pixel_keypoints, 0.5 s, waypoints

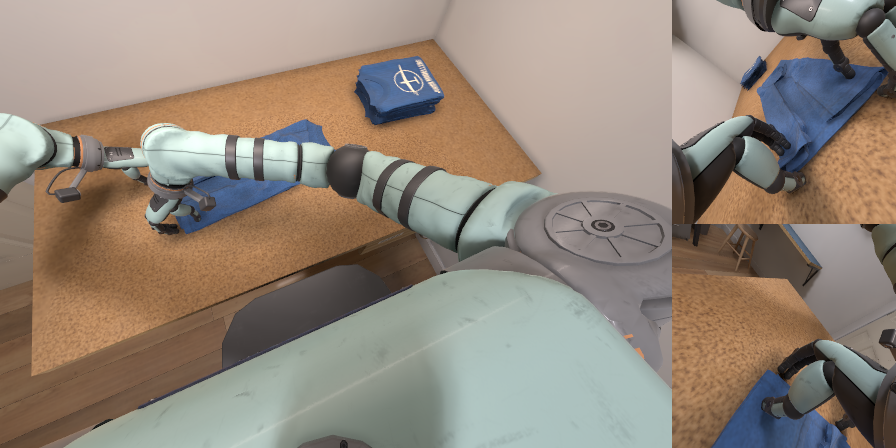R -336 -1 499, -2 32 95, -86 47 -18, 38, tips 13 14 104, 17 64 105, 3 64 105. L -409 -109 534, 0 31 95, -86 48 -15, 35, tips 13 -16 105, 18 -63 105, 4 -63 105. Base. Camera 1304, 7 -34 -94

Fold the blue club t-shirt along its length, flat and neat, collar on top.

R309465507361490504339506507t500502500i500498500m500498500 L283383504319437505339424502t500498500i501502501m499502500 B500500500
